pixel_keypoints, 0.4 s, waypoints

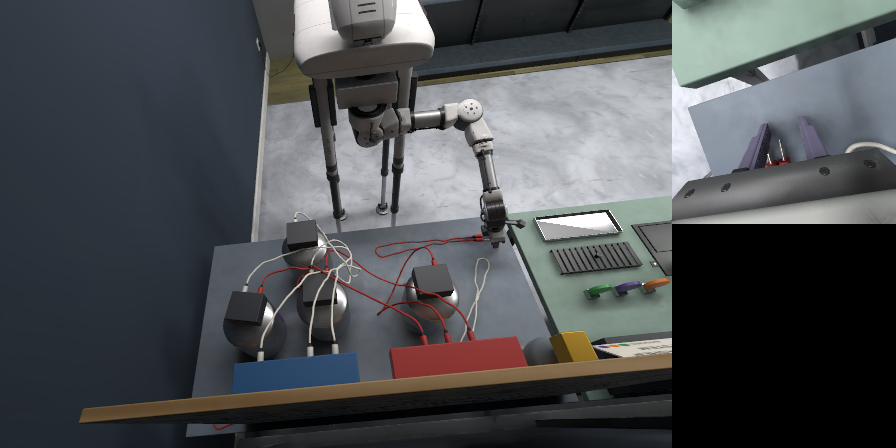R 635 66 1264, 38 50 78, -1 84 -54, 39. Base. Camera 1910, -9 -53 -84

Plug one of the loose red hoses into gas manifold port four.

R652497506650510505654529505 B500500500
